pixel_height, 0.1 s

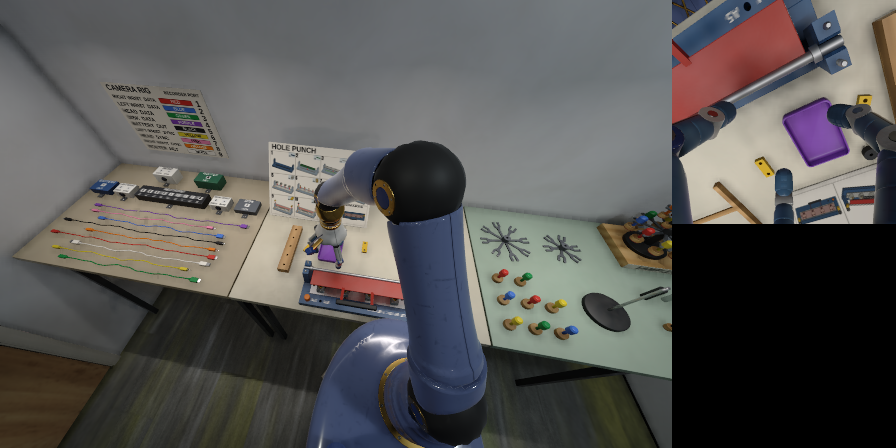R -14 659 403, 1 100 -1, -38 1 92, 83, tips 0 -54 147, 43 25 146, -39 22 147. Base. Camera 790, 0 79 62, 100 0 0

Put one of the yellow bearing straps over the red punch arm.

R318243104501527501481t500508500i490494500m510494500 B500500500
